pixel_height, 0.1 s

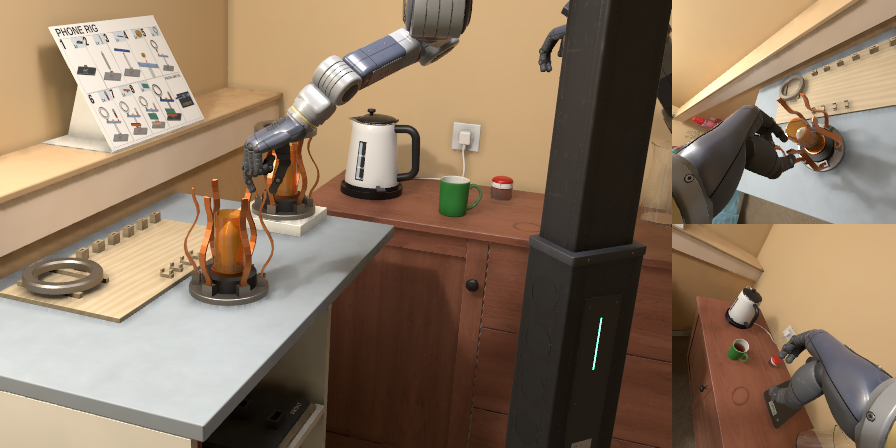R 521 255 1937, -9 98 18, -43 -20 88, 46, tips 15 16 124, 23 77 125, 6 77 125, -10 41 66, -21 39 59. L -116 426 1463, -6 100 -2, 99 7 14, 12, tips 15 -29 124, 15 -66 126, 7 -44 70, -10 -40 61, -21 -40 56. Base. Camera 637, 1 32 95, 100 -4 0

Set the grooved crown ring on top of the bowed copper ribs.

R554070381500500500501t500500500i500501500m500499500r500500500l500500500 L262181219500500500497t501499500i500502500m500499502r500501503l501501502 B500500500
